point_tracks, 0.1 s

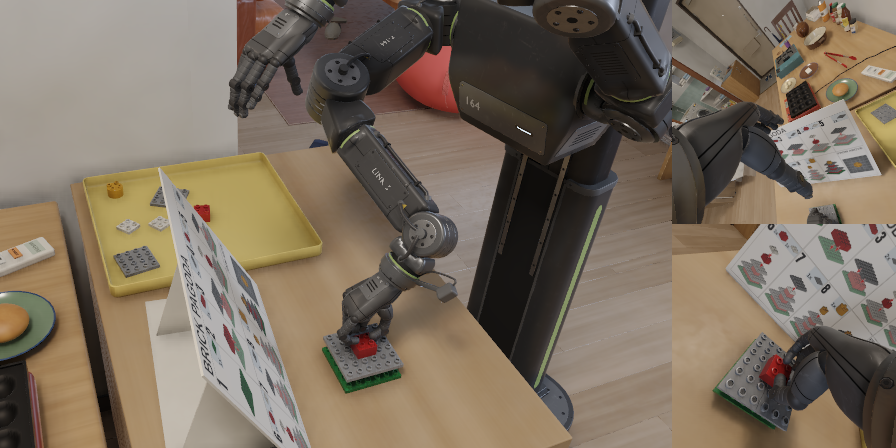R 42 183 1087, -7 81 59, -92 18 -36, 8, tips 14 24 90, 15 54 91, 6 36 60, -8 34 53, -18 33 47. L -92 -171 937, -7 81 58, 78 -32 53, 81, tips 13 10 103, 18 -89 104, 3 -90 105, -11 -90 102, -24 -88 86. Base. Camera 828, 8 -81 -58
0: (369.9, 282.0, 1.016)
1: (370.1, 338.3, 1.092)
2: (353.8, 342.6, 1.082)
3: (0.014, 0.024, 0.090)
4: (0.015, 0.054, 0.091)
5: (0.006, 0.036, 0.060)
6: (-0.008, 0.034, 0.053)
7: (-0.018, 0.033, 0.047)
10: (267.4, 6.9, 0.866)
11: (296.5, 87.5, 0.963)
12: (233.6, 103.9, 0.910)
13: (0.013, 0.010, 0.103)
14: (0.018, -0.089, 0.104)
15: (0.003, -0.090, 0.105)
16: (-0.011, -0.090, 0.102)
17: (-0.024, -0.088, 0.086)
base: (0.000, 0.000, 0.000)

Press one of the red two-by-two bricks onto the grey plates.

0: (368.1, 271.1, 1.016)
1: (369.4, 328.1, 1.091)
2: (351.4, 332.4, 1.081)
3: (0.014, 0.023, 0.091)
4: (0.014, 0.056, 0.092)
5: (0.006, 0.036, 0.063)
6: (-0.008, 0.034, 0.055)
7: (-0.018, 0.033, 0.049)
10: (267.8, 6.6, 0.866)
11: (296.8, 87.3, 0.963)
12: (233.9, 103.6, 0.910)
